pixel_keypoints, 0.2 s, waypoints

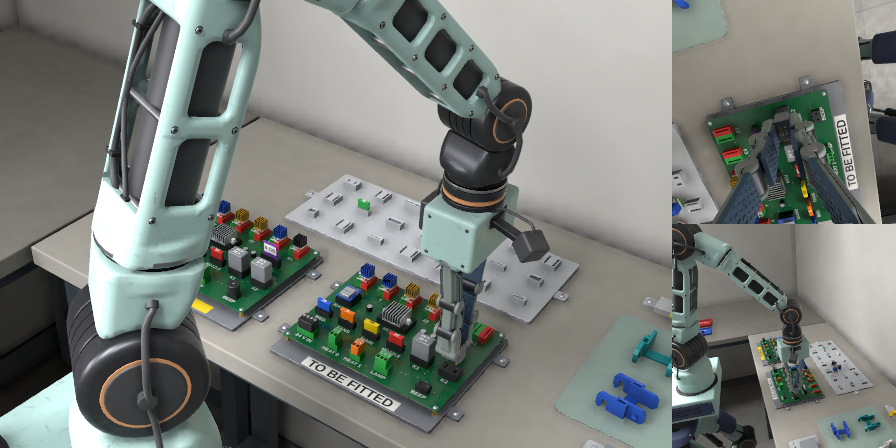R 132 122 1046, -3 83 56, -59 44 -68, 14. Base. Camera 749, 3 -83 -55

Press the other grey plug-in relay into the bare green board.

R628533503623655500610674504 B500500500
